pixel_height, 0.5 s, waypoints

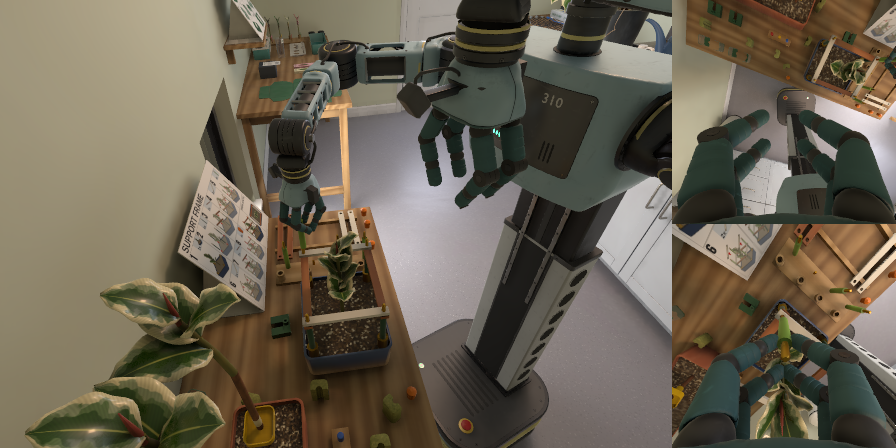R -102 530 622, 0 100 2, 69 -2 72, 9, tips 19 -12 130, 19 13 131, -19 5 128, -19 -6 128. L 130 239 347, 0 100 0, -45 0 89, 30, tips 19 23 131, 19 -23 131, -19 -23 131, -19 23 131. Base. Camera 834, -4 65 76, 100 6 0

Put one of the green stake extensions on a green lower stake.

R304226298500500500491t500515493i500473485m500484491r500517491 L461180594500500500499t500500499i500500500m500500500r500500500 B500500500
